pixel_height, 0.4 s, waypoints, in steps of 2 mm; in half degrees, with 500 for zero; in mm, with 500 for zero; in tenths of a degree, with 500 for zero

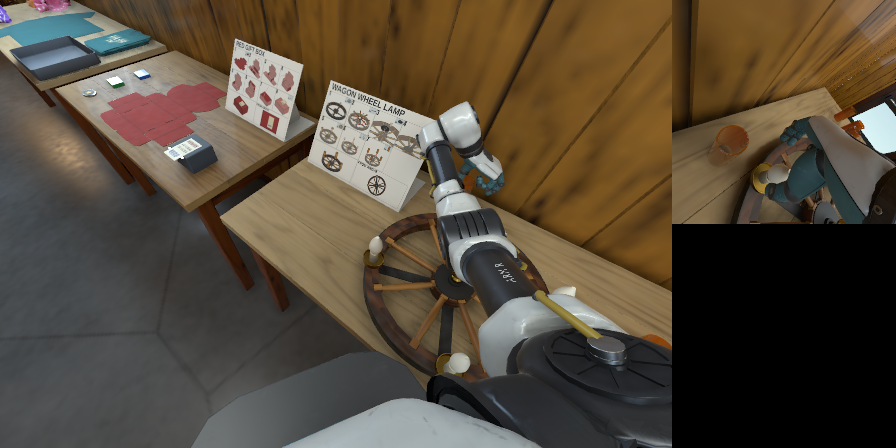R 390 544 564, 0 100 -2, 98 0 -20, 67, tips 15 6 125, 24 88 126, 6 87 125, -10 40 66, -21 39 60. Base. Camera 1503, 0 78 62, 100 0 0

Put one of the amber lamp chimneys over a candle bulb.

R471180476501435500501t500500500i500500500m500500500r500500500l500500500 B500500500
